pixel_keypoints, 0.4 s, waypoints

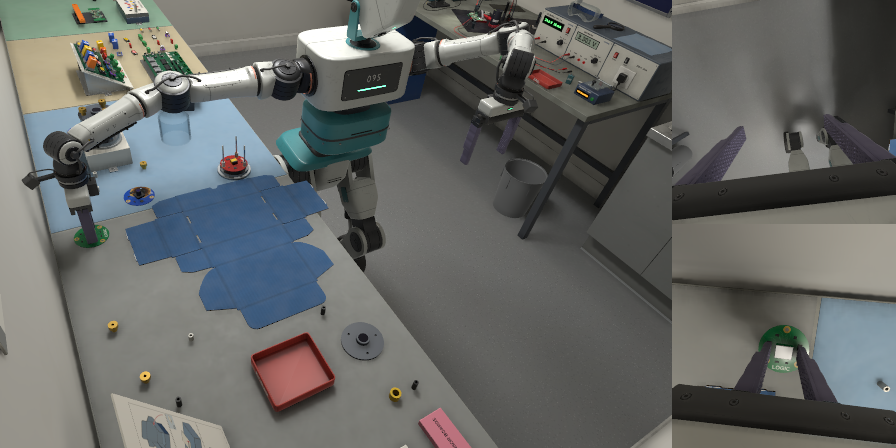R -632 20 1245, -11 73 68, -44 -65 62, 42. L 406 -193 1327, -12 73 68, -86 27 -44, 128. Base. Camera 948, 11 -73 -68

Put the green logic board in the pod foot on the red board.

R244457500256514510255505490 L661337500 B500500500
